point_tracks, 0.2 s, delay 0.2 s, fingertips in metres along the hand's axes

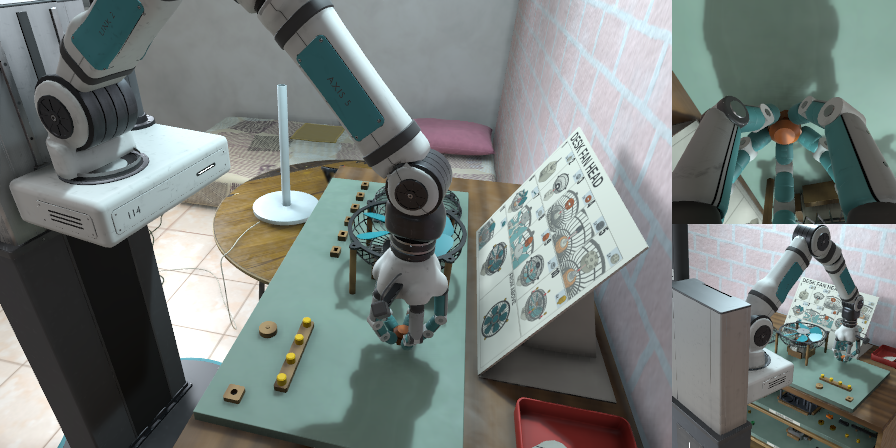R 103 163 706, 0 85 52, -11 -52 85, 25, tips 0 -20 147, 19 -6 146, 12 17 147, -12 17 147, -18 -6 147. Base. Camera 567, 0 -85 -52
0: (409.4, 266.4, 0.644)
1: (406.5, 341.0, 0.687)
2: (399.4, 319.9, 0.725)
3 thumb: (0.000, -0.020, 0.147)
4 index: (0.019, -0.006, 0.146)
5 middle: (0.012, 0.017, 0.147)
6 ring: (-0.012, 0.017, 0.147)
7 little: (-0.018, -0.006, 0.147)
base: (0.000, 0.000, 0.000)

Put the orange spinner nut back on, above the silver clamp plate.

0: (412.8, 228.4, 0.626)
1: (408.8, 304.1, 0.675)
2: (402.7, 290.7, 0.701)
3 thumb: (0.000, -0.008, 0.141)
4 index: (0.005, -0.001, 0.138)
5 middle: (0.002, 0.003, 0.138)
6 ring: (-0.002, 0.002, 0.138)
7 little: (-0.002, -0.001, 0.137)
